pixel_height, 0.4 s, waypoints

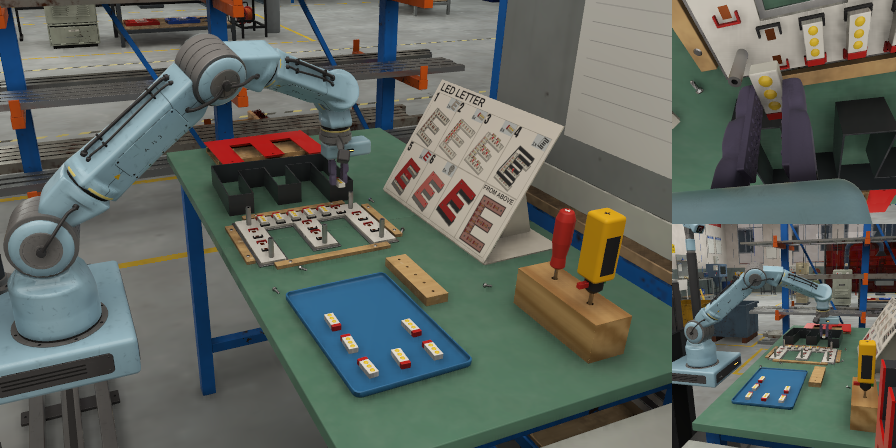R 3 532 1374, 1 100 1, -92 1 -40, 14. Base. Camera 622, 0 42 91, 100 -1 0

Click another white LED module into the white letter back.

R334197040500500500486 B500500500
